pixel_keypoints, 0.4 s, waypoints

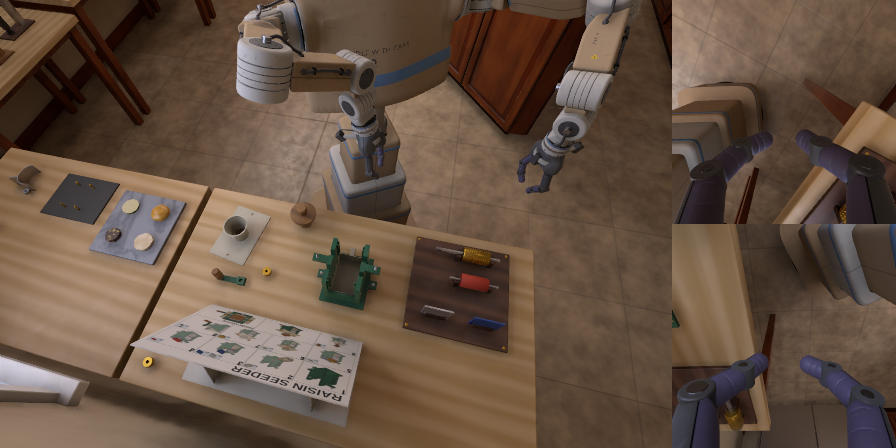R 116 -153 952, 28 53 80, 32 -84 44, 28, tips 0 -23 146, 0 22 146. L 524 -111 945, 4 48 88, 28 84 -47, 20, tips 0 19 146, 0 -18 147. Base. Camera 913, -4 -47 -88

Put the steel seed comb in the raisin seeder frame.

R532370500538429498543405502t500500500i500500500 L710397500693450498683429502t500500500i500500500 B537487428
